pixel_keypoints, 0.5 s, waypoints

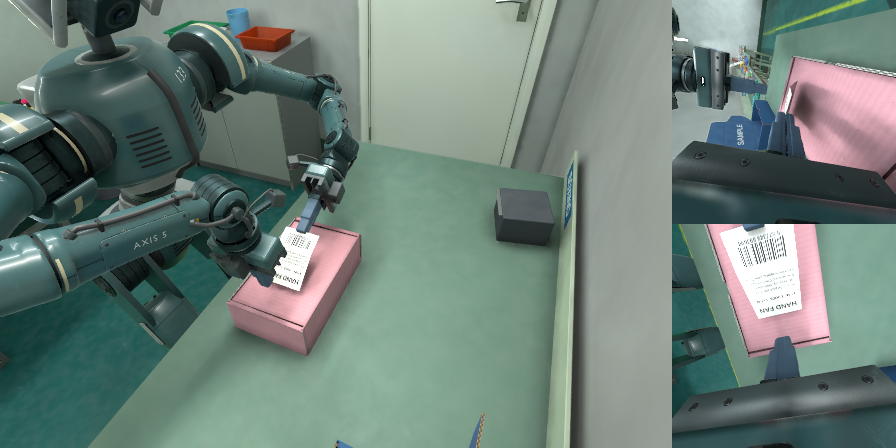R -124 97 687, 16 61 78, 90 23 -36, 0. L -65 8 780, -37 85 -36, 21 46 86, 0. Base. Camera 676, -6 -75 -66

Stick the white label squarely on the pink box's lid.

R416513538 L491440518470515519467509519 B500500500
